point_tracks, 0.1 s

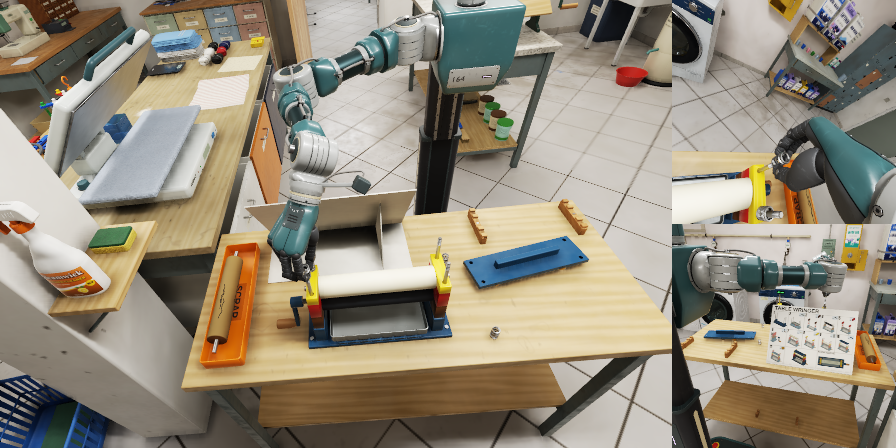R -60 89 670, 7 74 67, -46 62 -63, 10, tips 15 34 124, 24 60 125, 6 59 125, -10 43 56, -22 42 51. Base. Camera 1630, -10 -70 -71
0: (294.7, 223.6, 0.589)
1: (308.1, 263.6, 0.679)
2: (300.1, 274.5, 0.660)
3: (0.015, 0.034, 0.124)
4: (0.024, 0.060, 0.125)
5: (0.006, 0.059, 0.125)
6: (-0.010, 0.043, 0.056)
7: (-0.022, 0.042, 0.051)
base: (0.000, 0.000, 0.000)

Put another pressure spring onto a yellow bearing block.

0: (295.3, 225.6, 0.593)
1: (307.2, 266.8, 0.680)
2: (301.9, 274.1, 0.667)
3: (0.016, 0.045, 0.120)
4: (0.023, 0.053, 0.123)
5: (0.006, 0.054, 0.123)
7: (-0.021, 0.042, 0.051)
